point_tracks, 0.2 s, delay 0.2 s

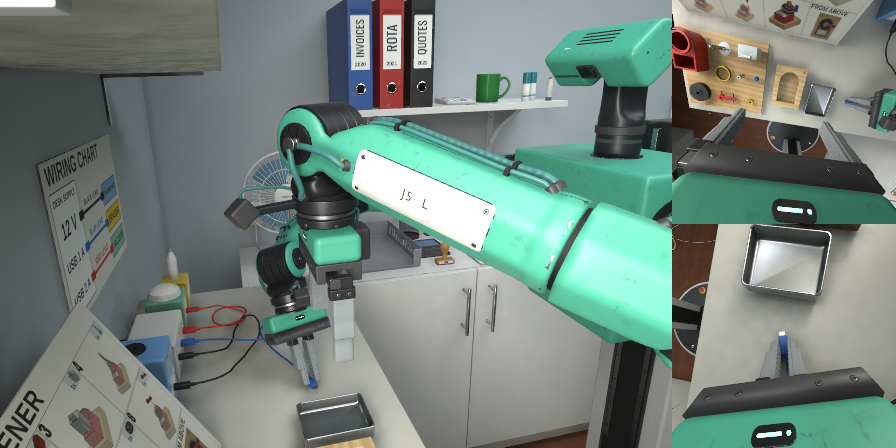R -48 273 841, 26 96 -9, -84 18 -51, 11. L -7 112 537, 3 95 30, -23 -28 93, 110. Base. Camera 523, -3 -96 -29
0: (291.8, 309.6, 0.852)
1: (315.9, 371.9, 0.849)
2: (300.7, 377.9, 0.833)
10: (325.2, 221.0, 0.502)
11: (318.0, 296.8, 0.597)
12: (343.5, 351.2, 0.476)
base: (0.000, 0.000, 0.000)

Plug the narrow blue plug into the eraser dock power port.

0: (291.0, 297.0, 0.847)
1: (312.1, 360.8, 0.841)
2: (302.3, 364.4, 0.832)
10: (325.2, 220.9, 0.502)
11: (317.9, 296.7, 0.598)
12: (343.5, 351.1, 0.477)
